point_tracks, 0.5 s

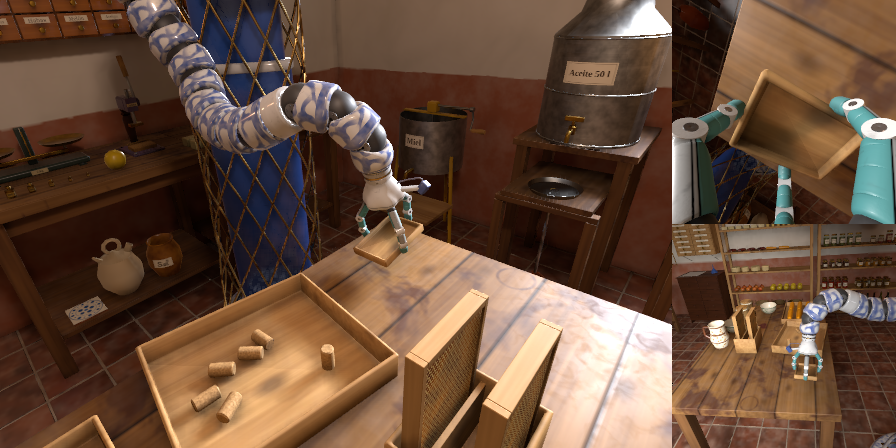R 133 16 904, 29 76 58, -68 59 -43, 106, tips 0 -56 147, 56 33 147, -54 33 147. Camera 539, -5 -88 -48
0: (380.7, 188.0, 0.835)
1: (408.4, 214.3, 0.932)
2: (374.5, 246.7, 0.877)
3: (0.000, -0.056, 0.147)
4: (0.056, 0.033, 0.147)
5: (-0.054, 0.033, 0.147)

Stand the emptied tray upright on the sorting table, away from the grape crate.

0: (398.0, 192.8, 0.927)
1: (409.6, 227.0, 1.020)
2: (384.3, 245.3, 0.951)
3: (0.000, -0.052, 0.147)
4: (0.025, 0.026, 0.145)
5: (-0.024, 0.025, 0.145)
